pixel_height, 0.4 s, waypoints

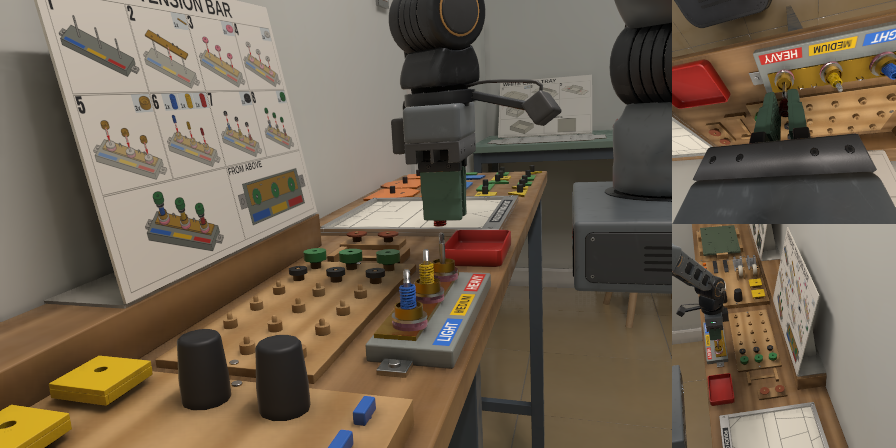R 104 114 629, 0 100 1, -36 1 -93, 13. Camera 202, -1 19 98, 100 8 0

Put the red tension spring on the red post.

R446229064500500500495
